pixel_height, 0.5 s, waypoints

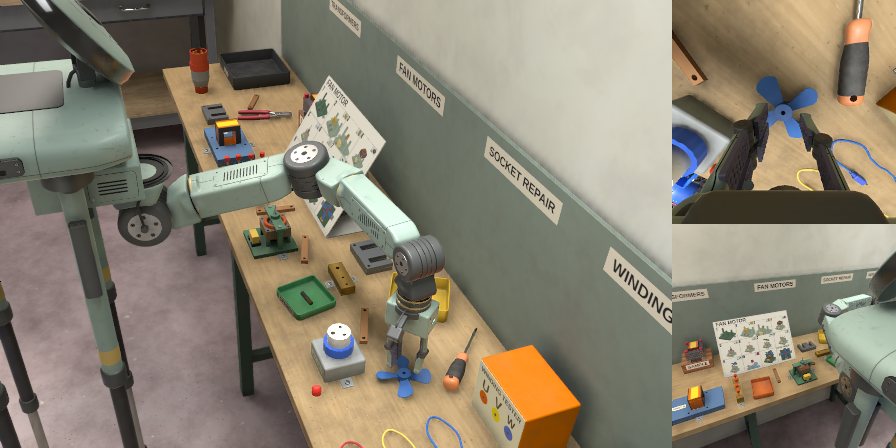R 167 982 942, 1 100 0, 87 0 -50, 38. Base. Camera 1037, 2 58 82, 100 -3 0

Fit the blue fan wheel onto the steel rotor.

R404366031500500500500 B500500500
